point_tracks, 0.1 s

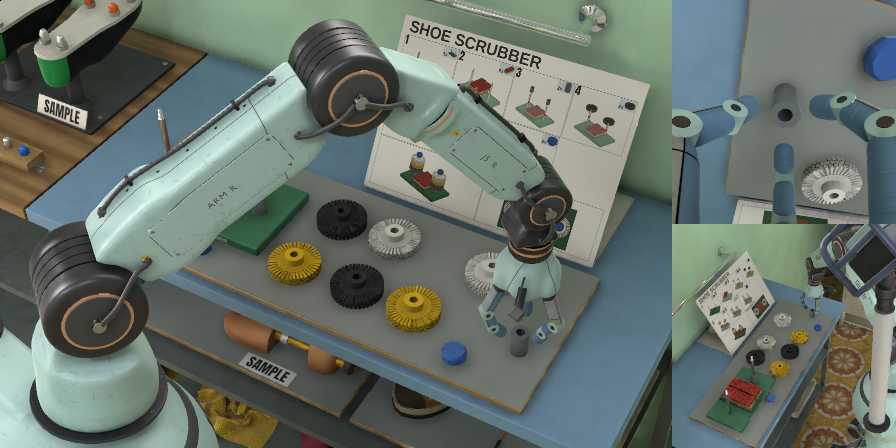R 268 143 1609, 4 73 68, -69 -47 55, 45, tips 0 -30 147, 27 16 147, -26 15 147. Base. Camera 1274, -4 -74 -68
0: (527.5, 263.6, 1.528)
1: (539.0, 334.7, 1.591)
2: (503.8, 311.1, 1.627)
3: (0.000, -0.030, 0.147)
4: (0.027, 0.016, 0.147)
5: (-0.026, 0.015, 0.147)
base: (0.000, 0.000, 0.000)

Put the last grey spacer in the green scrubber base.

0: (526.1, 271.1, 1.537)
1: (535.3, 339.9, 1.603)
2: (504.9, 319.3, 1.634)
3: (0.000, -0.024, 0.147)
4: (0.023, 0.013, 0.147)
5: (-0.023, 0.013, 0.147)
